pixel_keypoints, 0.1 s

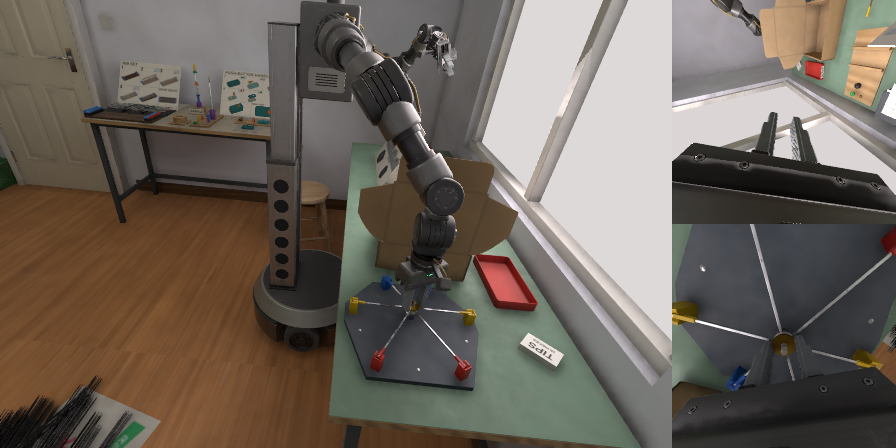R 187 190 820, -8 85 52, -90 16 -41, 31. L 435 -589 1292, 6 79 -61, 28 58 77, 20. Base. Camera 1395, 7 -85 -52

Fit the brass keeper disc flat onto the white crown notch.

R587558501586611504565621497 L605246500 B500500500
